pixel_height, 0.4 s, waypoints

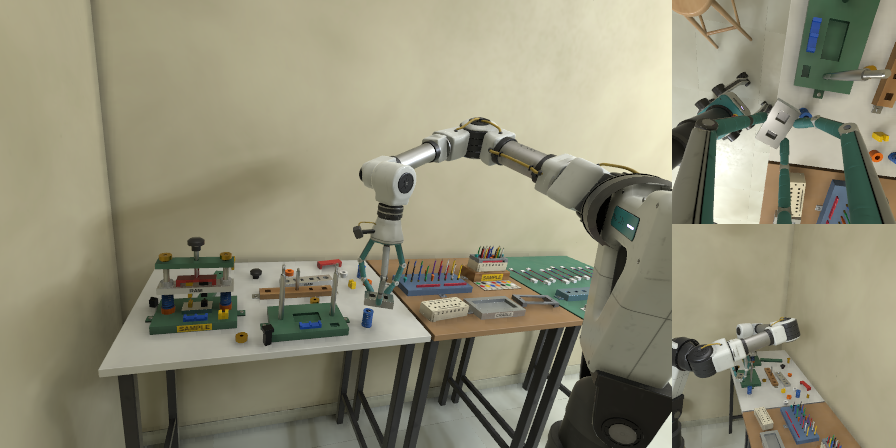R 146 389 734, 1 100 0, 8 0 100, 39, tips 0 -34 199, 16 13 198, -20 12 198. Base. Camera 515, 3 28 96, 100 -10 0

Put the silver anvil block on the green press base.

R363285152500575501485t500527494i498479496m500483497
